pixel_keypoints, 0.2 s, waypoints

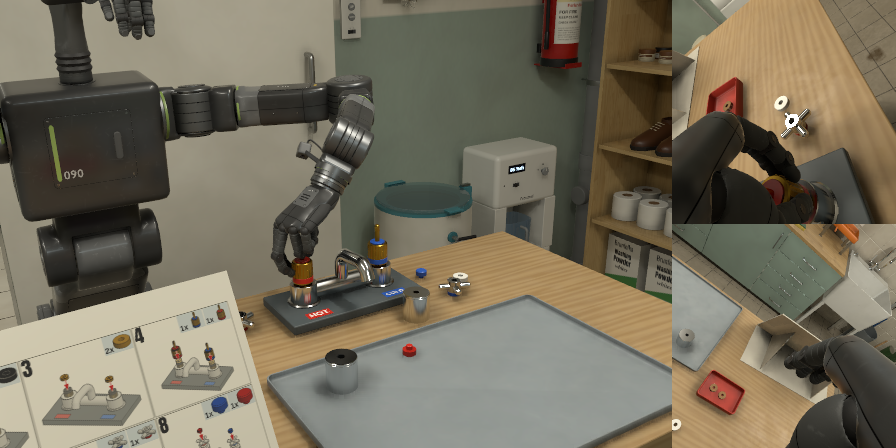R -281 -277 967, 3 94 34, 47 28 -84, 96, tips 15 -12 123, 21 106 124, 4 106 125, -13 107 122, -28 104 102. L -64 69 1177, 3 94 35, 77 -24 59, 16, tips 24 -33 123, 24 -59 124, 7 -69 125, -10 -43 56, -22 -41 51. Camera 1402, -4 -94 -34

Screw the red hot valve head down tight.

R289104499 L460458496473553497454563494t499501499i499498499m500498499r500501500l500500500
